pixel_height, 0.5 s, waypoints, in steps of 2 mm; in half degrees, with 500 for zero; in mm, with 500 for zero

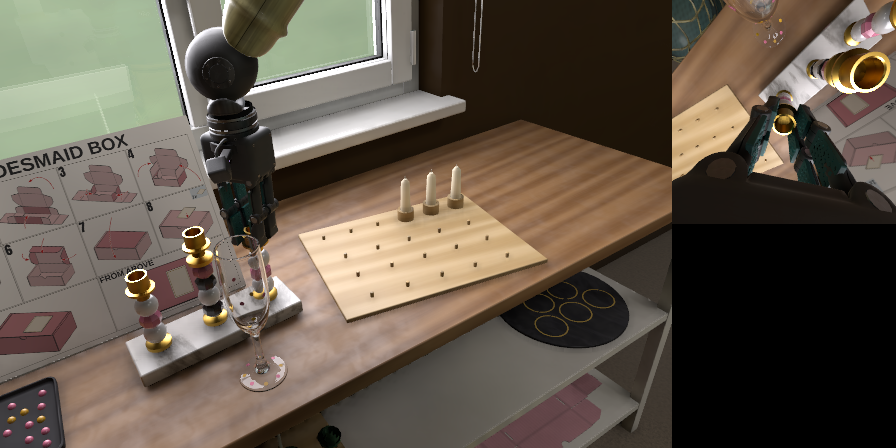R -150 374 636, 0 100 0, -90 0 44, 24. Camera 1286, -4 51 86, 100 8 0

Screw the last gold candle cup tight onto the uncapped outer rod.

R252225457501531500487
